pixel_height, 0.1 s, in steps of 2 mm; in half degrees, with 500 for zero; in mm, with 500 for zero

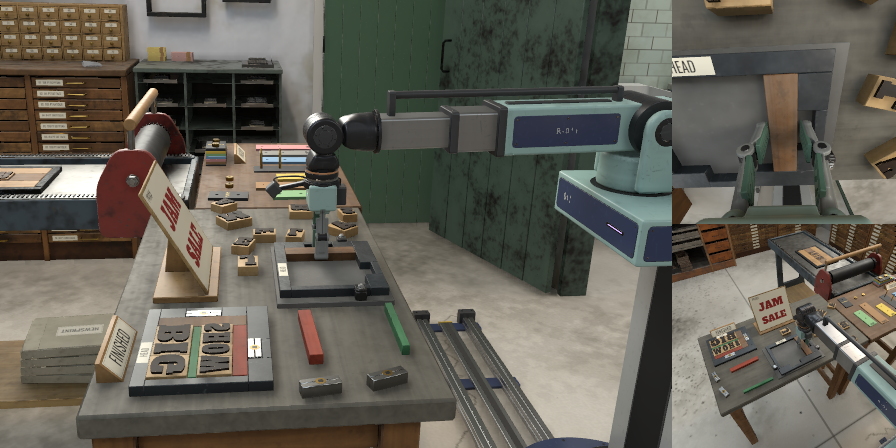R -18 503 1324, 0 100 0, -13 0 99, 40. Camera 1395, 1 32 95, 100 -3 0

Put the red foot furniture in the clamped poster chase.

R319236459500495500500
